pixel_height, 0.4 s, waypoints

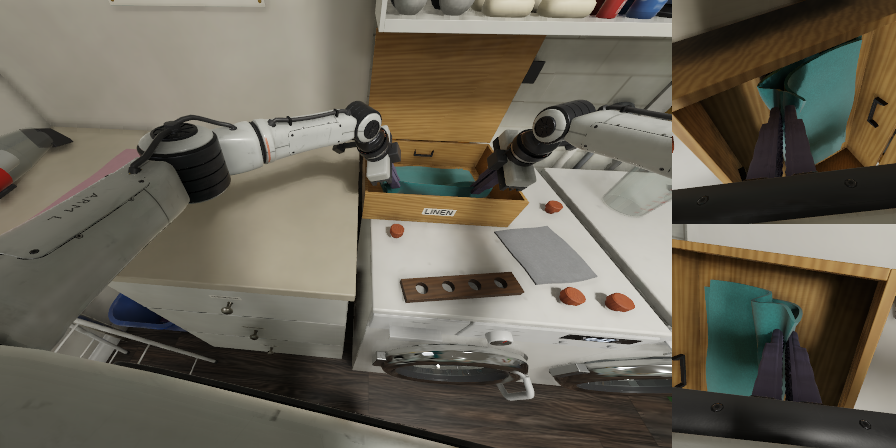R 400 416 492, 3 91 40, -7 41 -91, 5. L 170 411 512, 47 82 32, 8 -40 91, 4. Base. Camera 482, 0 76 65, 100 0 0

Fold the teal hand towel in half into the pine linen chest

R474199042483501501495 L392194046483500502496 B500500500
